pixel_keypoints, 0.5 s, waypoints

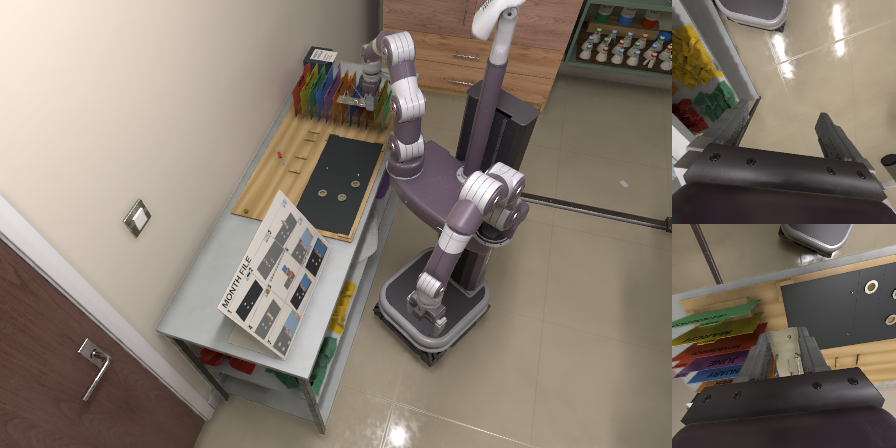R 138 -465 1869, 6 58 81, -32 78 -53, 40. L 266 287 1458, 7 58 81, 66 59 -47, 94. Base. Camera 1482, -6 -58 -81

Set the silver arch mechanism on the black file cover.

R535281499536313498532325501 L590615500601661500573623500 B609571497
